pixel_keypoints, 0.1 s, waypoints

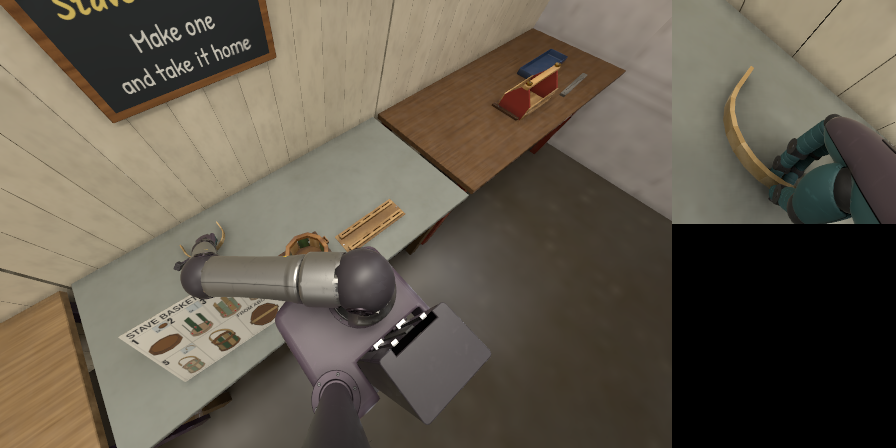R -536 121 1086, -1 47 88, -62 -70 36, 0, tips 15 40 124, 23 53 125, 6 54 125, -10 41 57, -21 40 52. Base. Camera 1034, 0 -47 -88

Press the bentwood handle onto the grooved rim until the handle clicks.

R356516462371538466369533466t508544471i494476487m498479486r499501499l500502499 B500499500
